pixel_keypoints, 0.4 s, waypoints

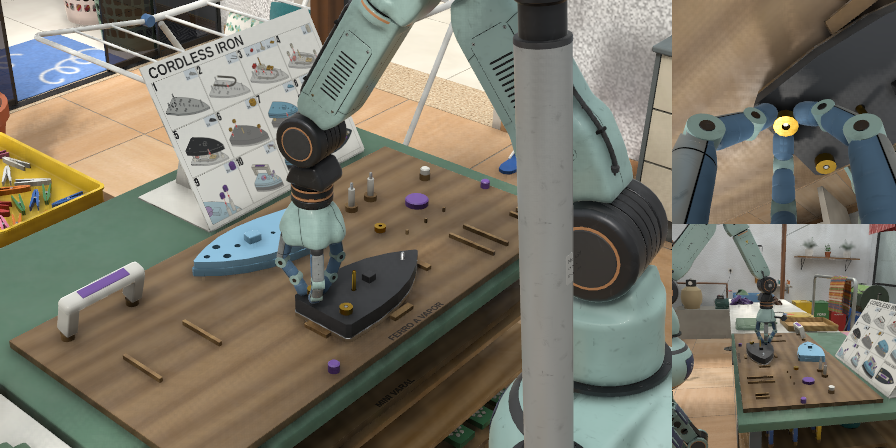R -34 95 1527, -1 86 50, 94 17 -29, 16, tips 0 -15 147, 15 9 147, -14 7 146. Base. Camera 912, 0 -86 -50

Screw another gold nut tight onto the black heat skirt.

R476489500462589501490598499t500494500i503502500m496503500 B500500500
